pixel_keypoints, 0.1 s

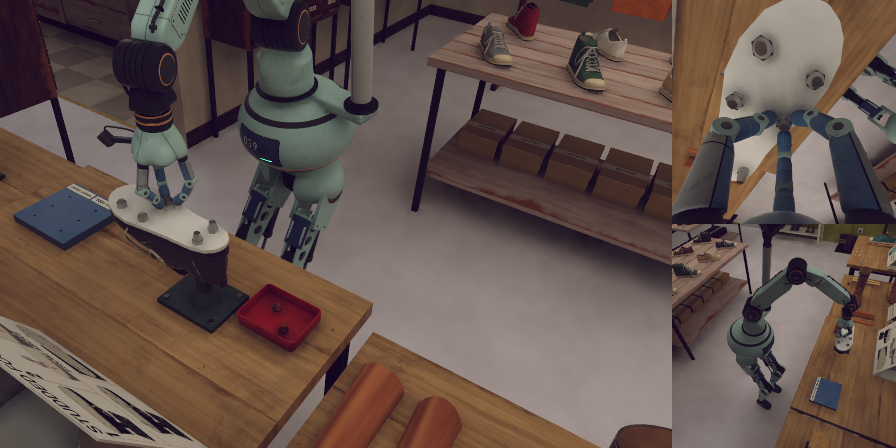R -311 -49 990, -6 78 62, 55 -49 68, 19, tips 0 -18 146, 15 9 146, -15 9 146. Base. Camera 1561, 6 -79 -61

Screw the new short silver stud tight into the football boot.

R322373500325465502337453498t500504500i496498500m504497500 B500500500
